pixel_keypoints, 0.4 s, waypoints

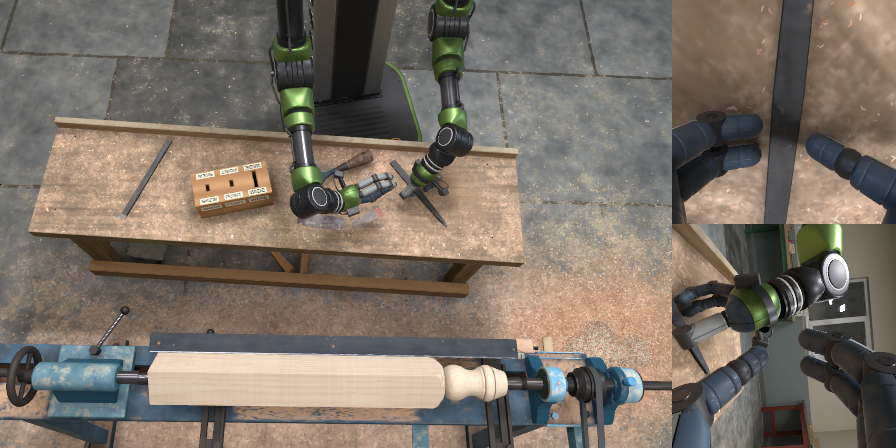R 139 -102 1414, 93 -33 18, 5 -37 -93, 23, tips 0 -20 146, 12 19 146, -12 19 146. L 241 -96 1588, -5 38 92, -81 52 -26, 29, tips 0 24 130, 12 -22 130, -12 -22 130. Base. Camera 1422, 5 -38 -92

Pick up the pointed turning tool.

R509463500550447502552435497t500500500i500500501m500500501 L588422500574456501585445499t500495500i500504501m500504501
